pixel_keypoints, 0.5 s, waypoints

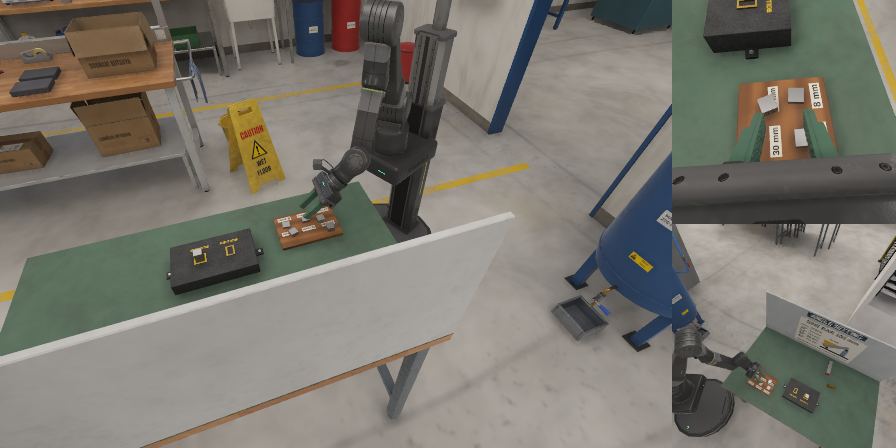R -95 -44 1062, -70 63 34, -32 -70 64, 39. Base. Camera 816, -1 -69 -72

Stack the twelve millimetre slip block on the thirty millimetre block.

R513433532491481530485463529 B500500500
